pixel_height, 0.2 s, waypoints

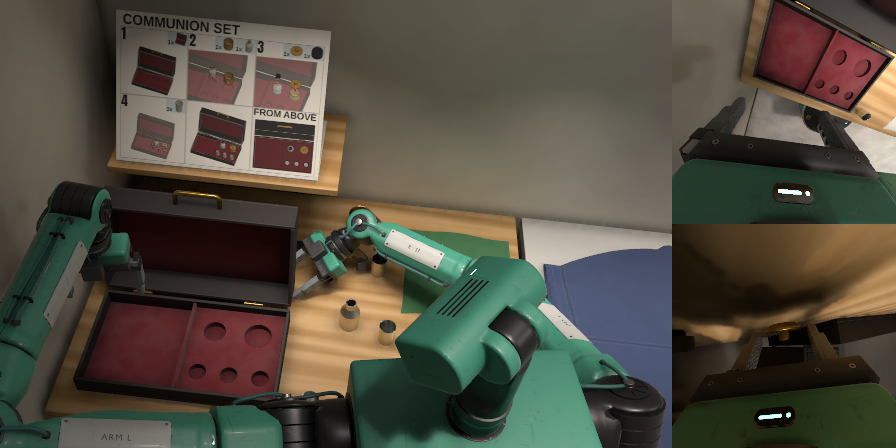R -27 1333 1003, -77 52 -36, 42 0 -91, 67. L -343 1056 766, 0 100 0, 100 0 10, 110. Base. Camera 1355, 4 75 66, 100 -6 0

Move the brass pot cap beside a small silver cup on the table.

R284283017500500500500 L104287299500500500500 B500500500
